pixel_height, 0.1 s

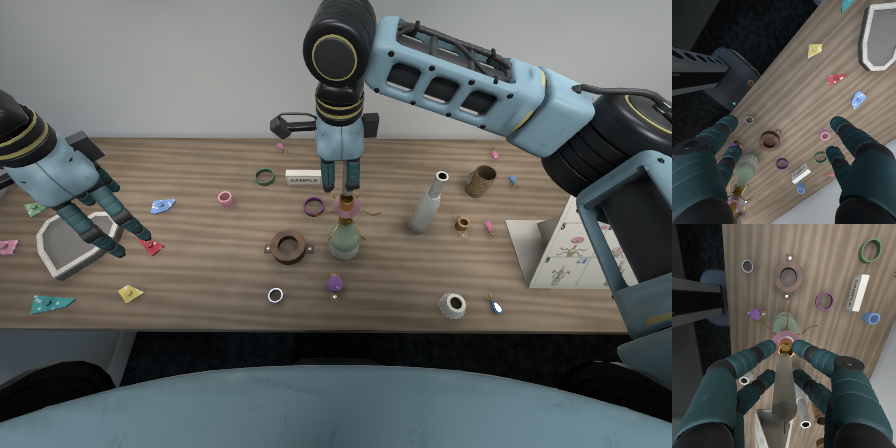R 4 382 309, -1 100 0, -9 -1 100, 15, tips 18 -16 131, 19 16 131, -19 17 131, -19 -17 131. L -319 353 215, 0 100 -1, -67 0 74, 96, tips 18 56 131, 19 -56 131, -19 -56 131, -19 56 131. Base. Head 0 60. Camera 683, 0 87 50, 100 0 0

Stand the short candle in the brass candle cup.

R335178292501500500501t500500500i500500500m500494498r500507498 L113214330i500499500m500500500r500501500 B500500500 E500500
